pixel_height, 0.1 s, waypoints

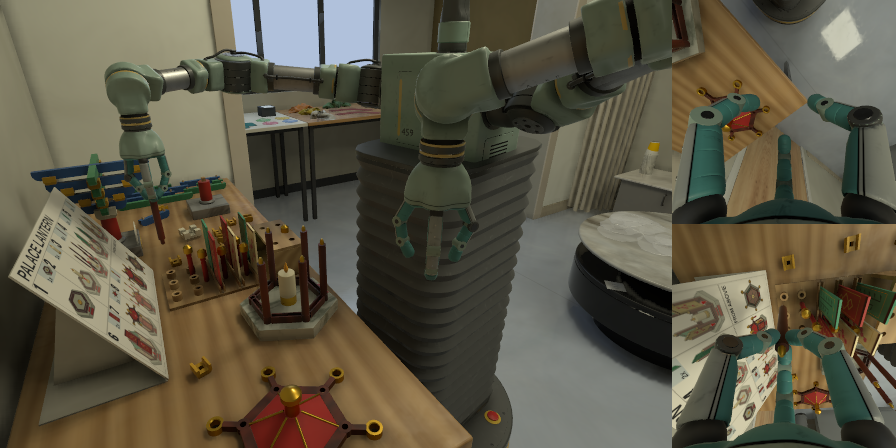R -432 299 841, 0 100 0, 99 0 -14, 9, tips 0 -14 145, 9 5 146, -11 7 146. L 140 292 513, 0 100 0, 96 0 28, 62, tips 0 39 147, 33 -20 147, -34 -19 147. Base. Camera 532, -1 41 91, 100 2 0

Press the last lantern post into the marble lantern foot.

R150178273500500499521t500527481i466480468m534480468 L431256240500499500501t500500500i500500500m500500500
